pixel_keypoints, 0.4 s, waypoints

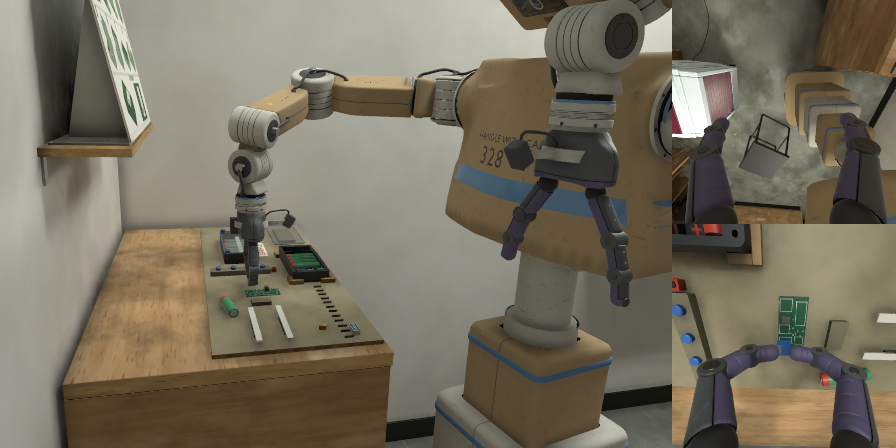R -169 116 1068, -3 97 25, 26 25 -93, 10, tips 0 -13 130, 0 13 131. L 241 47 578, -4 97 25, -43 -24 87, 126, tips 0 75 146, 0 -74 147. Base. Camera 413, 4 -97 -25

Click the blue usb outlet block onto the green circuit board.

R415499498414583494415589503t500505497i500493497 L736399500672536500780599500 B500500500
